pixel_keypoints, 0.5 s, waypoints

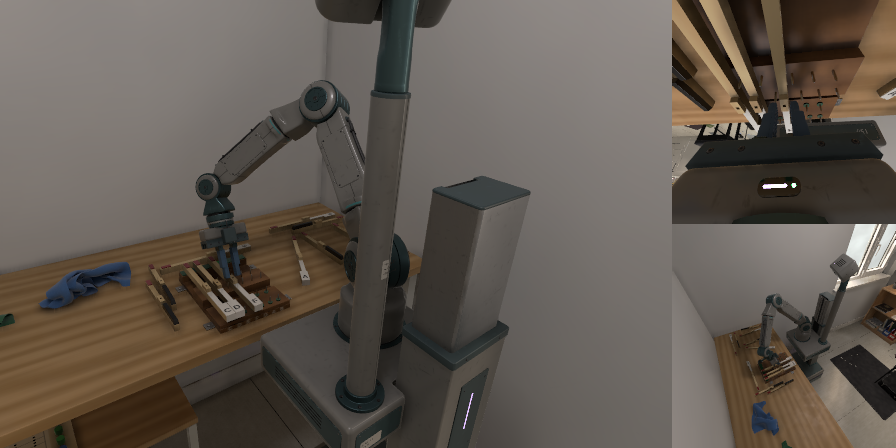R -269 125 1084, 20 98 3, 79 -18 58, 18. Base. Camera 649, 5 -91 -41

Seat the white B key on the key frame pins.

R396467528401534530413529533
